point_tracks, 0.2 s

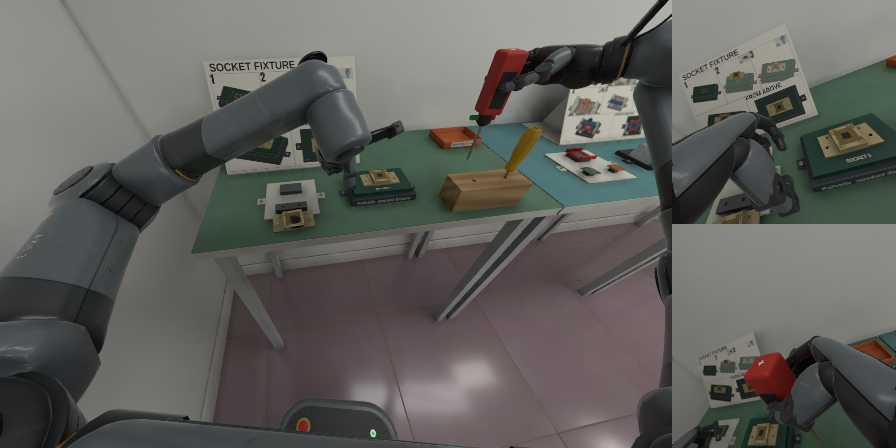R 326 -280 446, -90 31 31, 0 -70 71, 36, tips 18 19 124, 26 71 125, 6 71 124, -15 71 121. L 21 -112 528, 20 52 83, 37 74 -56, 20, tips 17 -21 108, 26 -70 109, 6 -43 75, -13 -40 66. Base. Camera 403, 0 -69 -73
0: (572.7, 48.9, 0.409)
1: (506.3, 86.0, 0.426)
2: (491.8, 78.8, 0.465)
3: (0.018, 0.019, 0.124)
4: (0.026, 0.071, 0.125)
5: (0.006, 0.071, 0.124)
6: (-0.015, 0.071, 0.121)
10: (333.3, 131.6, 0.429)
11: (347.2, 180.8, 0.517)
12: (340.5, 170.2, 0.539)
13: (0.017, -0.021, 0.108)
14: (0.026, -0.070, 0.109)
15: (0.006, -0.043, 0.075)
16: (-0.013, -0.040, 0.066)
base: (0.000, 0.000, 0.000)

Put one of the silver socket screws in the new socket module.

0: (573.4, 48.4, 0.407)
1: (504.7, 84.6, 0.430)
2: (493.9, 79.3, 0.459)
3: (0.022, 0.054, 0.113)
4: (0.024, 0.051, 0.119)
5: (0.006, 0.059, 0.119)
6: (-0.015, 0.067, 0.120)
10: (319.8, 137.7, 0.415)
11: (334.9, 184.6, 0.509)
12: (330.4, 176.5, 0.524)
13: (0.017, -0.030, 0.107)
14: (0.025, -0.066, 0.109)
16: (-0.013, -0.041, 0.066)
